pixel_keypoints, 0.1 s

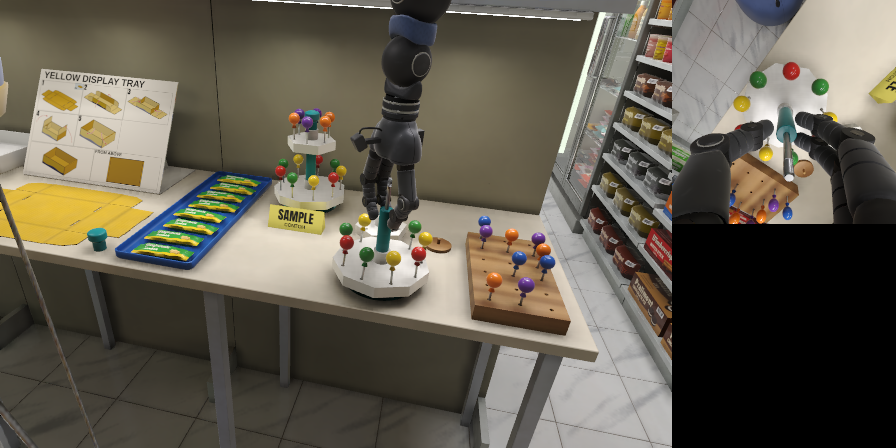R 94 -19 803, -6 88 47, -40 -45 80, 26, tips 0 -25 177, 15 24 178, -15 24 178. Base. Camera 464, 5 -88 -46

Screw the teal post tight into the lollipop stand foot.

R558389502560489509540477495t500501500i500500500m500500500 B500500500
